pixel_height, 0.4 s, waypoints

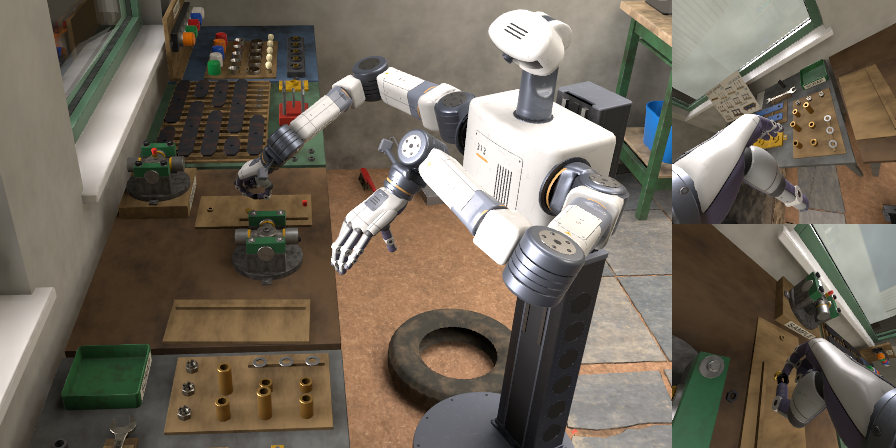R -207 998 1750, 8 98 19, -93 0 37, 5, tips 18 32 106, 19 60 109, 7 45 63, -10 43 56, -22 42 51. L 59 785 1168, 0 100 0, 90 0 44, 96, tips 15 12 123, 21 -106 124, 4 -106 125, -13 -107 122, -28 -104 102. Base. Camera 1085, 0 52 85, 100 -1 0

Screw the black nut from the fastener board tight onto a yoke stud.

R253201107500455500495t500507497i501491496m500500500r500499500l500500500 L364253300 B500500500
